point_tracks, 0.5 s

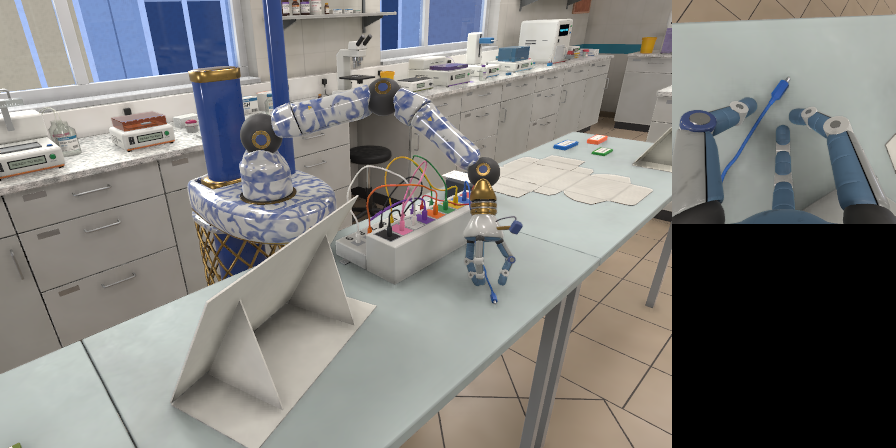R 342 127 1012, -4 99 -10, -100 -4 -1, 33, tips 0 -43 147, 13 8 146, -15 7 150. Base. Camera 593, -4 -90 -42
0: (482.4, 226.4, 1.024)
1: (493.5, 278.1, 1.012)
2: (470.6, 277.1, 1.012)
3: (0.000, -0.043, 0.147)
4: (0.013, 0.008, 0.146)
5: (-0.015, 0.007, 0.150)
base: (0.000, 0.000, 0.000)

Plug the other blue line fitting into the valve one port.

0: (485.5, 215.4, 1.002)
1: (490.5, 267.1, 1.017)
2: (478.0, 267.9, 0.982)
5: (-0.014, 0.008, 0.147)
